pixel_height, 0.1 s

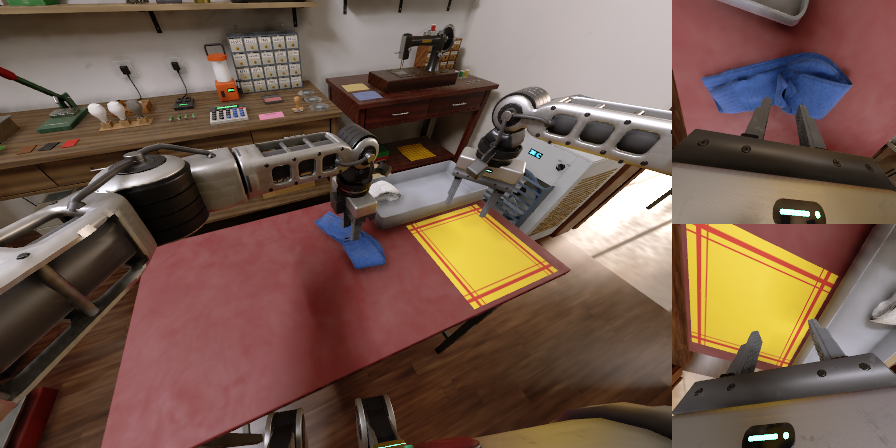R 305 349 391, 0 100 0, -83 0 56, 66. L 35 397 359, 0 100 0, 41 0 -91, 36. Base. Camera 455, 0 73 69, 100 0 0

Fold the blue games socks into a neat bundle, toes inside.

R444203103499502499500 L337229071500516500500 B500500500
